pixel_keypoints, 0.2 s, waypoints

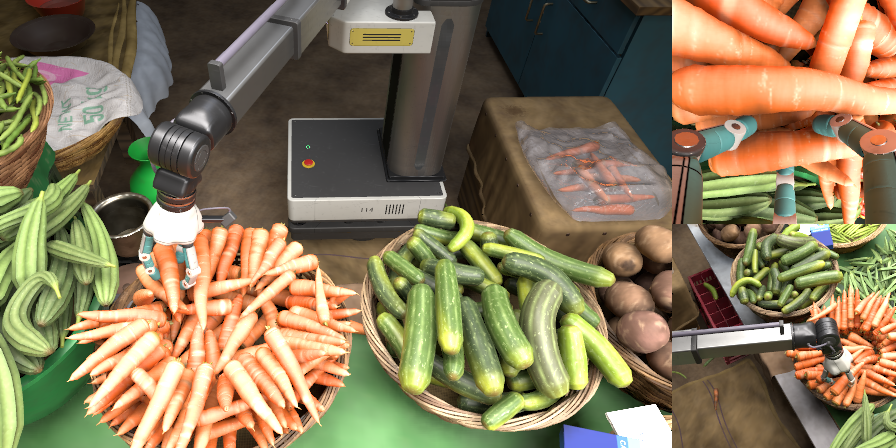R -294 81 886, -25 78 58, -18 55 -82, 49, tips 0 -37 147, 33 19 147, -19 12 152. Camera 991, 3 -68 -74

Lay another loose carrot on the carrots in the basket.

R336489500341554495328583510t500501500i497500500m505498499
